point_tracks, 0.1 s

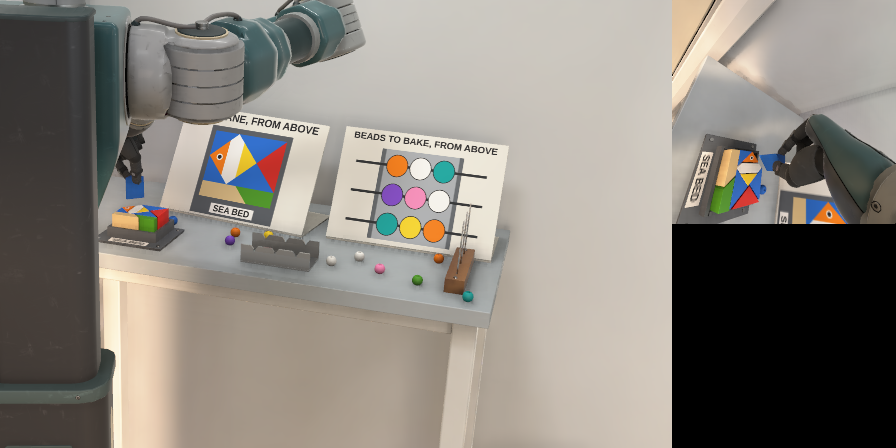R -363 -87 1703, 15 80 57, -76 -27 59, 2, tips 15 34 124, 16 58 126, 6 45 63, -10 43 56, -22 42 51. Base. Camera 606, 6 -94 -33
0: (110.5, 115.2, 1.634)
1: (134.0, 175.6, 1.697)
2: (126.0, 172.5, 1.710)
3: (0.015, 0.034, 0.124)
4: (0.016, 0.058, 0.126)
5: (0.006, 0.045, 0.063)
6: (-0.010, 0.043, 0.056)
7: (-0.022, 0.042, 0.051)
base: (0.000, 0.000, 0.000)

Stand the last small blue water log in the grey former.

0: (106.5, 125.1, 1.643)
1: (128.5, 184.5, 1.707)
2: (121.0, 181.7, 1.718)
3: (0.016, 0.046, 0.121)
4: (0.018, 0.045, 0.121)
